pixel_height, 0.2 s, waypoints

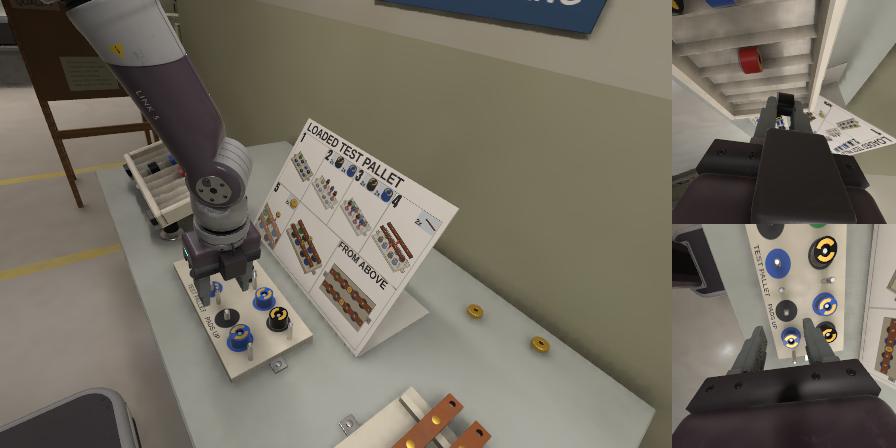R -134 409 380, -10 99 12, 80 0 59, 52. L -301 343 743, 48 85 -21, 86 -40 32, 23. Base. Camera 514, 7 57 82, 99 -11 0

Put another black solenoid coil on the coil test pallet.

R206257126517500513500 L185154176505533485477 B500500500
